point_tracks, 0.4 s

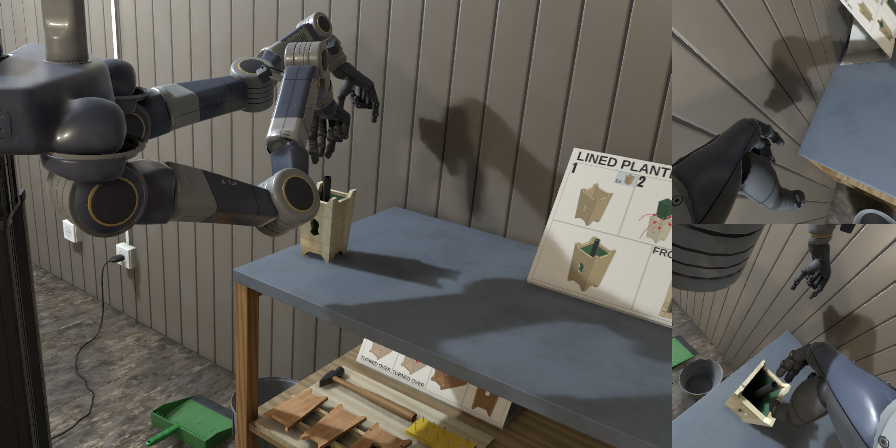R -33 -145 1404, -4 92 38, 38 -33 86, 32, tips 15 23 124, 24 71 125, 6 70 125, -10 41 64, -22 40 58. L 54 -268 1693, -4 96 27, -98 2 -22, 47, tips 15 -4 125, 15 -90 126, 6 -44 74, -10 -40 66, -22 -40 59. Base. Camera 577, 5 -94 -34
0: (321.2, 95.6, 1.358)
1: (314.0, 156.3, 1.381)
2: (324.1, 150.1, 1.426)
3: (0.015, 0.023, 0.124)
4: (0.024, 0.071, 0.125)
5: (0.006, 0.070, 0.125)
6: (-0.010, 0.041, 0.064)
7: (-0.022, 0.040, 0.058)
10: (358.6, 67.2, 1.661)
11: (343.3, 116.1, 1.686)
12: (369.4, 116.4, 1.700)
13: (0.015, -0.004, 0.125)
14: (0.015, -0.090, 0.126)
15: (0.006, -0.044, 0.074)
16: (-0.010, -0.040, 0.066)
17: (-0.022, -0.040, 0.059)
base: (0.000, 0.000, 0.000)

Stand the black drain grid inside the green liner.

0: (300.2, 78.3, 1.307)
1: (293.0, 141.5, 1.330)
2: (304.1, 135.7, 1.375)
6: (-0.010, 0.040, 0.066)
7: (-0.021, 0.040, 0.059)
10: (358.5, 67.2, 1.661)
11: (343.2, 116.1, 1.686)
12: (369.4, 116.4, 1.700)
15: (0.006, -0.044, 0.075)
17: (-0.021, -0.040, 0.059)
